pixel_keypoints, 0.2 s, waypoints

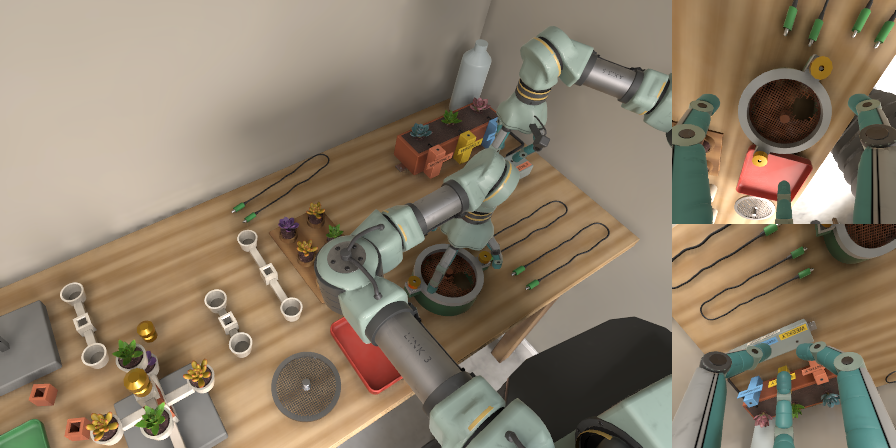R 361 -153 1038, -4 60 80, -93 -32 19, 34, tips 0 -25 147, 21 12 146, -21 12 146. L 235 68 968, -3 60 80, 99 13 -5, 142, tips 0 84 145, 73 -42 145, -74 -42 145. Base. Camera 918, 3 -60 -80

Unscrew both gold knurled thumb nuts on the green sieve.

R686326500678396500656388499t500500500i500500500m500500500 L633484474656550474579529480t500490502i489507502m510506502 B500500500
